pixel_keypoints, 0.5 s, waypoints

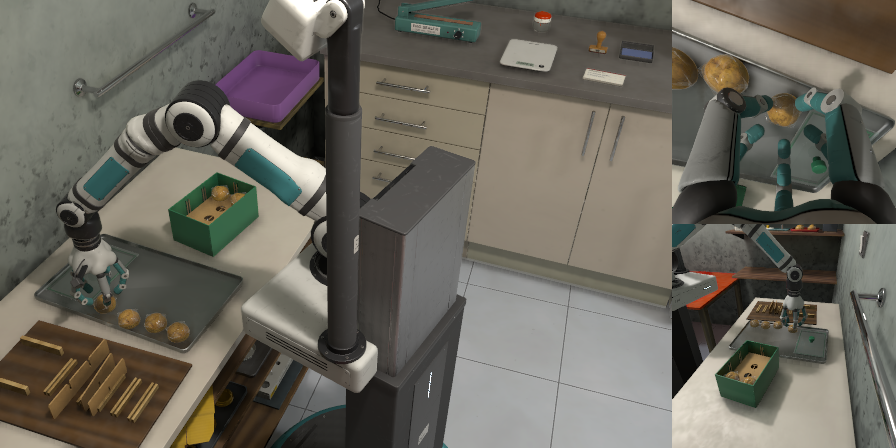R -558 161 1682, 0 79 62, -56 -51 65, 54, tips 0 -35 147, 33 -11 146, 20 29 146, -21 29 146, -33 -11 147. Base. Camera 1223, 0 -79 -62

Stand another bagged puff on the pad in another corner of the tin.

R258554509274622511264598508t500501500i499500500m500499500r501498500l501500500 B500500500
